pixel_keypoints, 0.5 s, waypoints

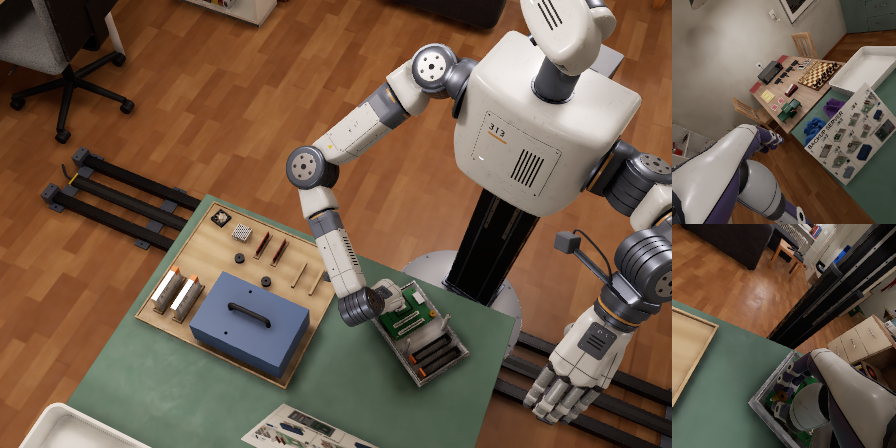R 106 202 1559, -2 51 86, 69 -62 38, 7, tips 15 36 124, 23 58 125, 6 57 125, -10 43 56, -22 42 51. L 313 213 912, -2 51 86, 62 -67 42, 96, tips 15 12 123, 21 -106 124, 4 -106 125, -13 -107 122, -28 -104 102. Base. Camera 1487, 3 -51 -86

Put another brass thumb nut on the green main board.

R543591504538625505543617503t500510497i499495498m500494498r500500500l501499501 L744675500 B500500500
